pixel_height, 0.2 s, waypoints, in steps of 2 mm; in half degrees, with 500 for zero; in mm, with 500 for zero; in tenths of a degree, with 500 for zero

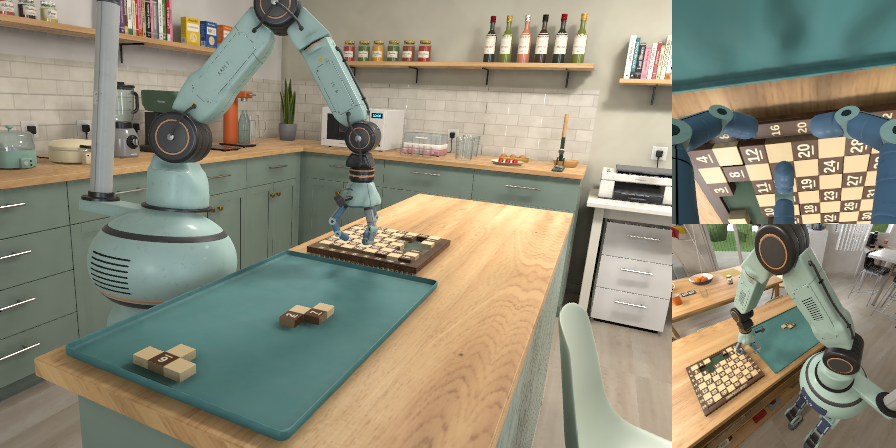R 72 333 1197, 2 100 1, -42 -1 91, 48, tips 0 -32 132, 28 16 133, -27 16 133. Base. Camera 1245, 1 24 97, 100 -5 0

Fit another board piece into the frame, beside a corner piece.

R345246456499512501501t500501500i499500500m500500500 B500500500
